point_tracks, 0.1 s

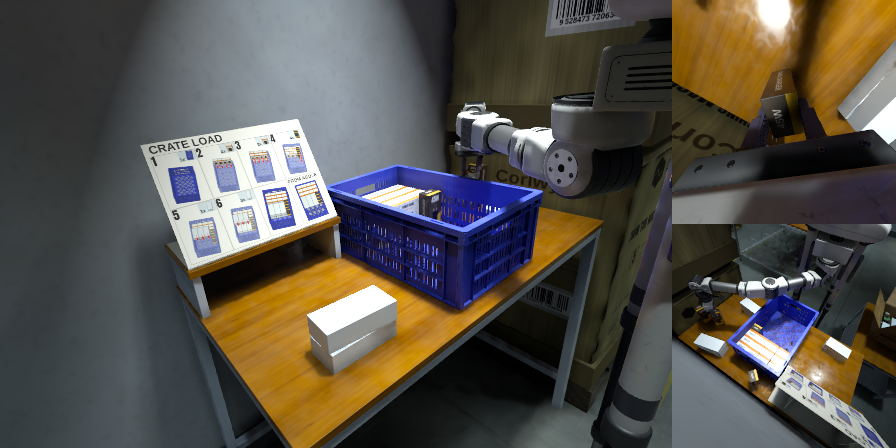R 495 -181 1323, 8 92 39, -100 6 7, 39. Base. Camera 1327, -9 -92 -39
0: (471.7, 140.8, 1.277)
1: (477.9, 173.1, 1.321)
2: (461.4, 174.3, 1.325)
base: (0.000, 0.000, 0.000)

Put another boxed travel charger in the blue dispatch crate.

0: (471.9, 133.4, 1.262)
1: (477.4, 166.4, 1.306)
2: (462.1, 167.5, 1.310)
